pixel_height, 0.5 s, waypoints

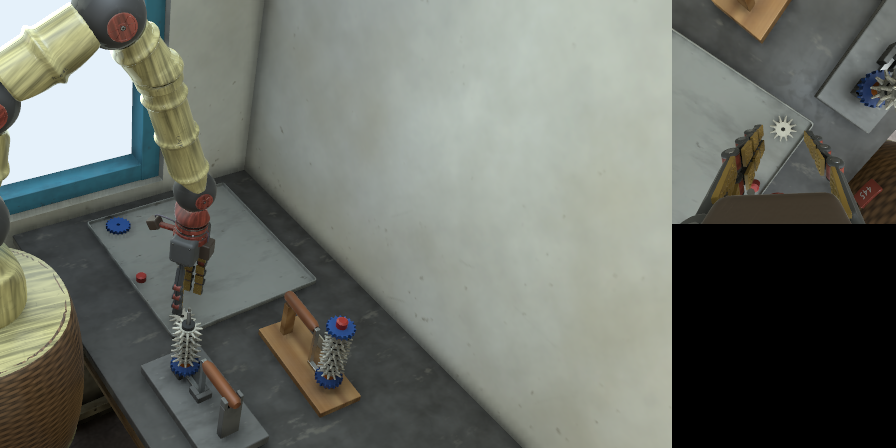R -113 1218 1233, -1 100 -1, -28 -1 -96, 64. Base. Camera 1295, 11 62 78, 99 -17 0

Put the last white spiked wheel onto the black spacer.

R183298061500500499500 B500500500
